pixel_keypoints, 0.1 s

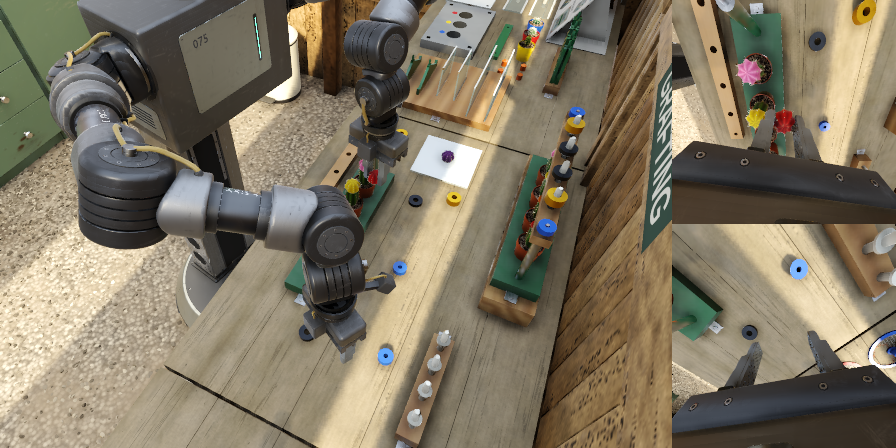R -4 194 787, 0 62 78, 56 65 -52, 64. L 82 -102 971, 1 63 78, 75 51 -42, 26. Camera 847, 0 -63 -78

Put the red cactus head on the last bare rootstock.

R496618500 L522380468527455472512440470
